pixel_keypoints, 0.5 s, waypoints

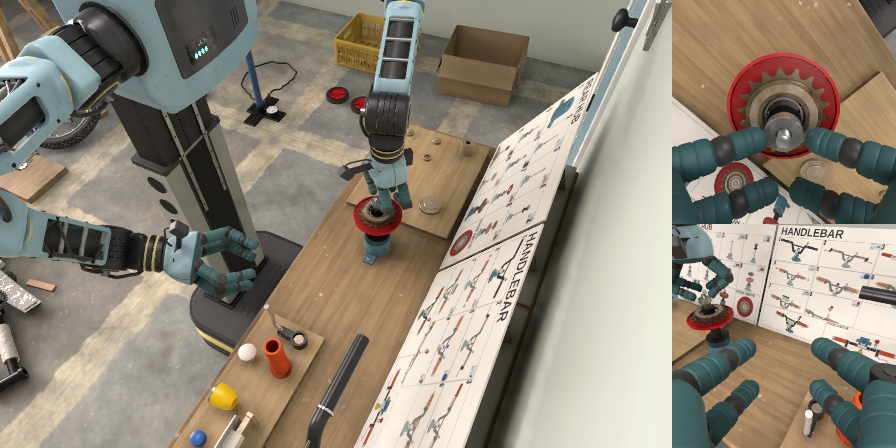R -151 69 832, 97 13 21, 2 80 -60, 39, tips 19 -28 131, 19 28 131, -19 28 131, -19 -28 131. L 99 -45 973, 6 61 79, -31 -74 60, 22, tips 19 20 109, 19 -18 109, -19 -11 106, -19 11 106. Base. Camera 905, -7 -60 -80

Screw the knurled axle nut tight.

R339546500413539498410579502t500500500i500500500m500500500r500499500 L540395510528458500553460519t500504500i500493501m500488503r500512503 B500500500
